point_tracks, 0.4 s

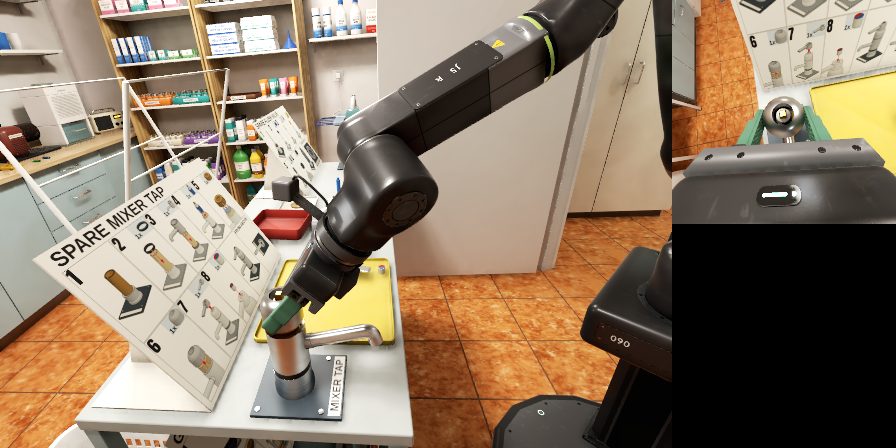R -72 110 454, -57 66 48, 21 -45 87, 54. Camera 1308, -8 -89 -45
0: (331.9, 249.2, 0.396)
1: (270.5, 325.5, 0.422)
2: (290.1, 288.5, 0.486)

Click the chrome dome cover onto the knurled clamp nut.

0: (332.6, 257.0, 0.401)
1: (273.4, 329.1, 0.431)
2: (290.0, 296.6, 0.487)
